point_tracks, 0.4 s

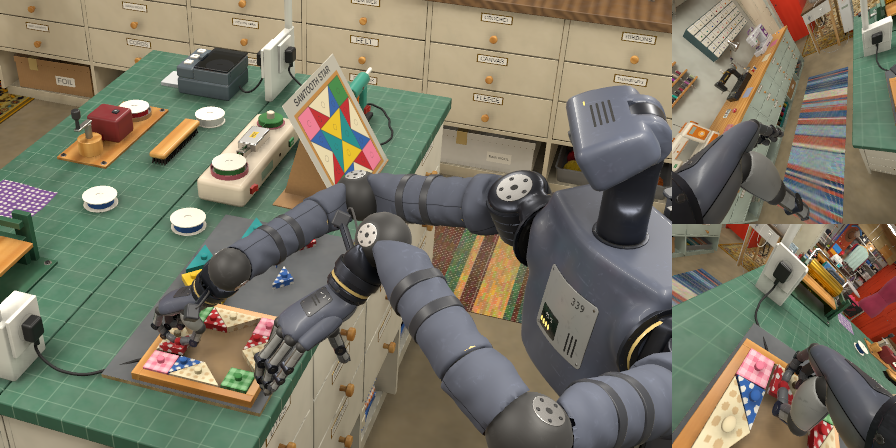R -290 220 1764, -3 82 57, -92 -24 30, 2, tips 18 34 106, 19 58 108, 7 45 63, -10 43 56, -22 41 51. L -44 195 1314, -1 83 56, 94 -19 30, 96, tips 15 12 123, 21 -106 124, 4 -106 125, -13 -107 122, -28 -104 102. Camera 2064, 1 -83 -56
0: (173.8, 291.5, 1.696)
1: (183.4, 343.9, 1.761)
2: (172.9, 340.5, 1.767)
3: (0.018, 0.034, 0.106)
4: (0.019, 0.058, 0.108)
5: (0.007, 0.045, 0.063)
6: (-0.010, 0.043, 0.056)
7: (-0.022, 0.041, 0.051)
10: (301.9, 295.8, 1.248)
11: (342.2, 354.9, 1.332)
12: (262.4, 374.6, 1.297)
13: (0.015, 0.012, 0.123)
14: (0.021, -0.106, 0.124)
15: (0.004, -0.106, 0.125)
16: (-0.013, -0.107, 0.122)
17: (-0.028, -0.104, 0.102)

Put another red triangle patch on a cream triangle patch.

0: (171.2, 297.4, 1.701)
1: (180.3, 349.3, 1.766)
2: (170.8, 346.2, 1.772)
3: (0.019, 0.042, 0.102)
4: (0.020, 0.049, 0.103)
6: (-0.010, 0.043, 0.055)
7: (-0.021, 0.041, 0.051)
10: (301.9, 295.9, 1.248)
11: (342.1, 355.0, 1.332)
12: (262.4, 374.7, 1.297)
